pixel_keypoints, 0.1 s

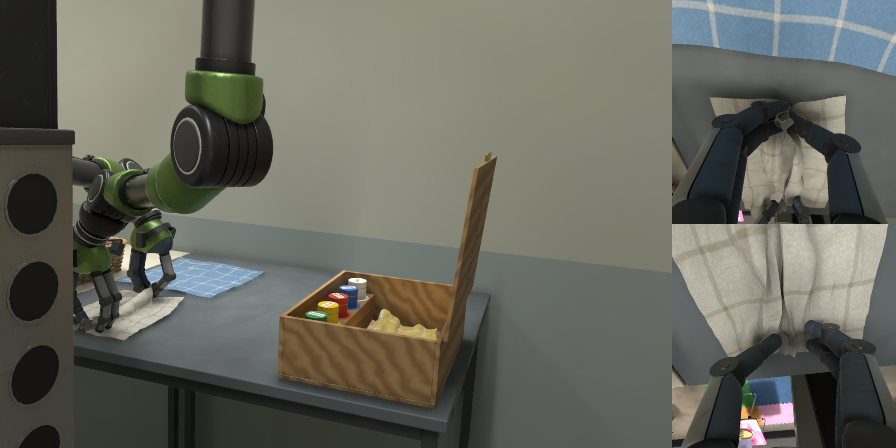R -440 168 1085, -2 98 17, 94 8 -33, 26, tips 0 -11 145, 12 31 150, -12 32 149. L -384 141 1268, -6 98 18, 94 12 -33, 0, tips 0 7 141, 12 -5 144, -12 -5 145. Base. Camera 1200, 5 -98 -18

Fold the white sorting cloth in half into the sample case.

R251545501247640498259643504i500485498m500486499 L316516501320601500312599500t500487493i500511495m500516492 B500500500
